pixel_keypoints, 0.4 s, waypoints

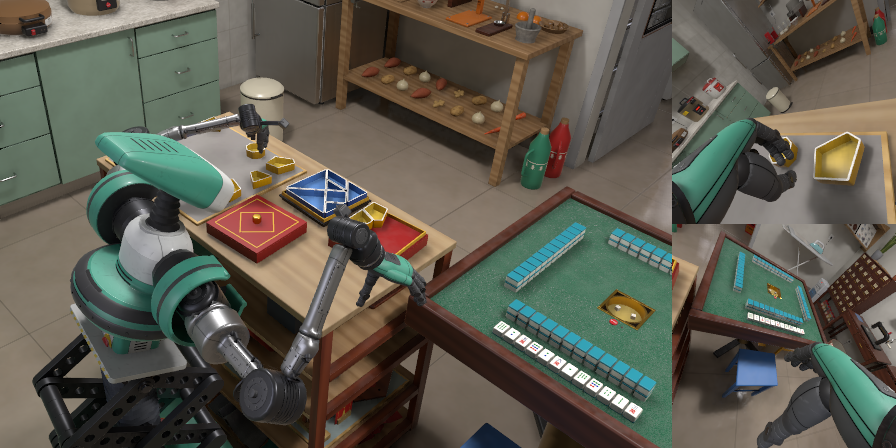R 107 150 1404, -6 80 59, 96 -12 25, 96, tips 15 -12 123, 21 106 124, 4 106 125, -13 107 122, -28 104 102. L -240 -249 2210, -4 69 72, -9 71 -69, 13, tips 15 -33 124, 24 -61 125, 6 -61 125, -10 -40 66, -22 -39 59. Base. Camera 1194, 6 -81 -58

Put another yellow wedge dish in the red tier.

R557540500 L397314542398361542399354539t500500500i500501500m500500500r500500499l500500500 B500500500
